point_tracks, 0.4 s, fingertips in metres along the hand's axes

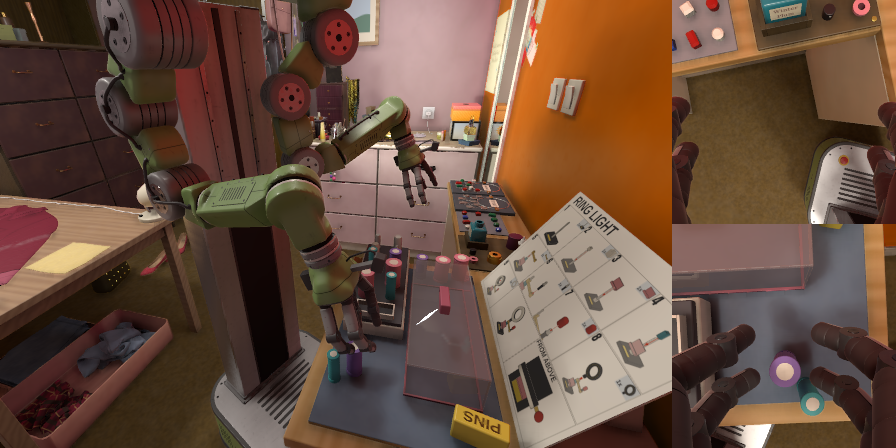R 44 180 513, 41 86 30, -28 43 -86, 38, tips 18 -27 146, 18 27 147, -18 27 146, -18 -27 147. L 270 -98 952, 41 88 25, -46 44 -77, 126, tips 18 74 147, 18 -74 147, -18 -74 147, -18 74 147. Base. Camera 495, -3 -89 -45
0: (332.0, 272.8, 0.477)
1: (365.3, 319.3, 0.538)
2: (357.9, 345.1, 0.488)
3 thumb: (0.018, -0.027, 0.146)
4 index: (0.018, 0.027, 0.147)
5 middle: (-0.018, 0.027, 0.146)
6 ring: (-0.018, -0.027, 0.147)
10: (409.0, 155.1, 0.922)
11: (416.5, 200.4, 0.896)
12: (428.2, 183.3, 1.008)
13 thumb: (0.018, 0.074, 0.147)
14 index: (0.018, -0.074, 0.147)
15 middle: (-0.018, -0.074, 0.147)
16 ring: (-0.018, 0.074, 0.147)
base: (0.000, 0.000, 0.000)

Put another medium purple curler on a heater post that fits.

0: (331.4, 288.5, 0.490)
1: (364.4, 331.7, 0.552)
2: (357.4, 358.3, 0.501)
4 index: (0.018, 0.028, 0.147)
